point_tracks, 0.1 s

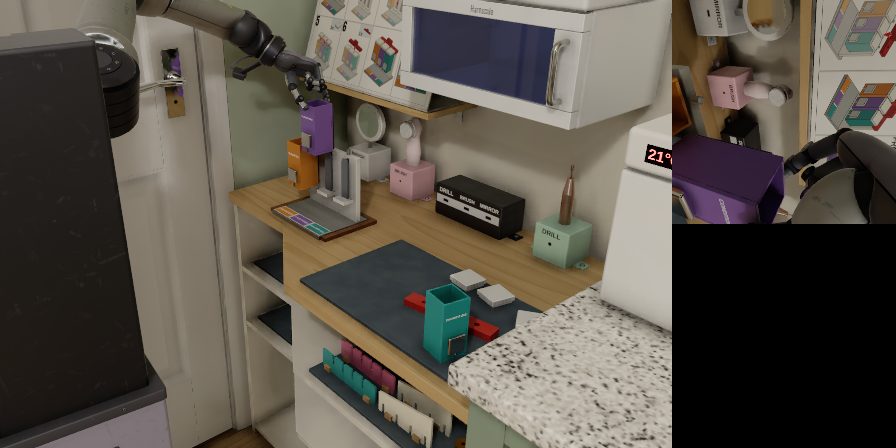R -41 -242 1364, 40 91 -13, 79 -27 54, 26, tips 13 13 105, 13 66 105, 5 37 53, -9 36 47. Base. Camera 1365, -1 -90 -43
0: (291.0, 49.4, 1.381)
1: (305.2, 103.8, 1.352)
2: (324.0, 99.7, 1.377)
3: (0.013, 0.013, 0.105)
4: (0.013, 0.066, 0.105)
5: (0.005, 0.037, 0.053)
6: (-0.009, 0.036, 0.047)
base: (0.000, 0.000, 0.000)

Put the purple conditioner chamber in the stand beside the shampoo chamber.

0: (292.1, 52.8, 1.385)
1: (309.2, 106.5, 1.360)
2: (321.8, 103.7, 1.377)
3: (0.014, 0.029, 0.102)
4: (0.015, 0.051, 0.102)
5: (0.005, 0.038, 0.053)
6: (-0.008, 0.035, 0.048)
